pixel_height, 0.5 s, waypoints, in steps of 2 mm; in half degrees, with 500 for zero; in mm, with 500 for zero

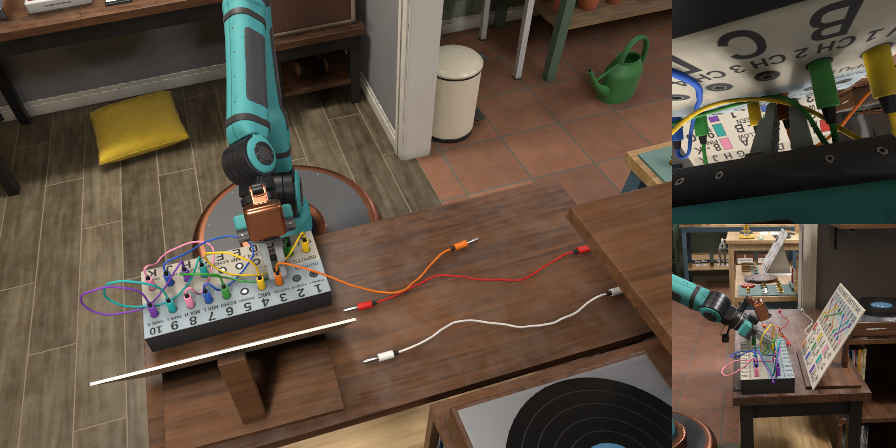R -160 855 653, 22 58 -78, 96 0 27, 12. Camera 1726, -4 74 67, 100 6 0

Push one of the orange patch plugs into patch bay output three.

R275267438501501500513
